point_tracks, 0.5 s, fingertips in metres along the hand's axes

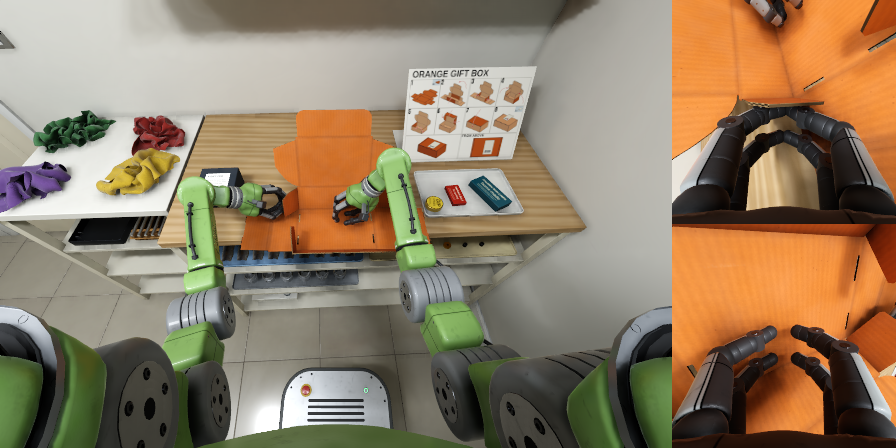R 22 -25 825, -47 46 75, -88 -30 -36, 14, tips 19 -15 146, 18 15 147, -18 16 147, -18 -16 147. L -165 -67 831, 69 2 73, -21 96 17, 0, tips 18 7 143, 18 -4 143, -18 -5 143, -18 5 143. Base. Head 0 56. Camera 1573, 0 -56 -83
0: (363.0, 194.0, 0.734)
1: (346.7, 216.6, 0.831)
2: (337.1, 213.2, 0.818)
3 thumb: (0.019, -0.015, 0.146)
4 index: (0.018, 0.015, 0.147)
5 middle: (-0.018, 0.016, 0.147)
6 ring: (-0.018, -0.016, 0.147)
10: (247.0, 198.1, 0.743)
11: (281.9, 204.7, 0.832)
12: (283.0, 198.4, 0.829)
13 thumb: (0.018, 0.007, 0.143)
14 index: (0.018, -0.004, 0.143)
15 middle: (-0.018, -0.005, 0.143)
16 ring: (-0.018, 0.005, 0.143)
base: (0.000, 0.000, 0.000)
head: (0.001, 0.977)

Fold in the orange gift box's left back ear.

0: (362.8, 197.0, 0.742)
1: (348.4, 220.0, 0.840)
2: (335.4, 215.3, 0.823)
3 thumb: (0.018, -0.027, 0.150)
4 index: (0.018, 0.016, 0.147)
6 ring: (-0.018, -0.024, 0.148)
10: (247.9, 198.2, 0.746)
11: (282.7, 204.8, 0.835)
12: (283.8, 198.6, 0.831)
13 thumb: (0.018, 0.001, 0.142)
14 index: (0.018, 0.005, 0.140)
15 middle: (-0.018, 0.005, 0.140)
16 ring: (-0.018, -0.006, 0.140)
